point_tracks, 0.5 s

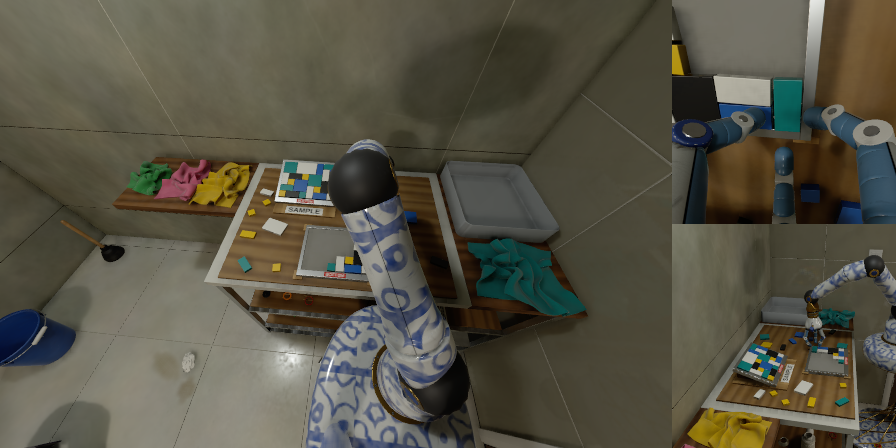R 109 20 790, -5 69 72, 57 -57 59, 38, tips 0 -27 147, 24 14 147, -23 13 146. Base. Head 6 53. Camera 703, 0 -60 -80
0: (371.6, 202.7, 0.703)
1: (361.9, 233.5, 0.772)
2: (369.9, 223.8, 0.807)
3: (0.000, -0.027, 0.147)
4: (0.024, 0.014, 0.147)
5: (-0.023, 0.013, 0.146)
base: (0.000, 0.000, 0.000)
head: (0.105, 0.922)

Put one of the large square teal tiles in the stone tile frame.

0: (374.3, 196.9, 0.707)
1: (363.8, 227.7, 0.779)
2: (372.6, 217.2, 0.814)
3: (0.000, -0.032, 0.147)
4: (0.028, 0.016, 0.147)
5: (-0.028, 0.016, 0.146)
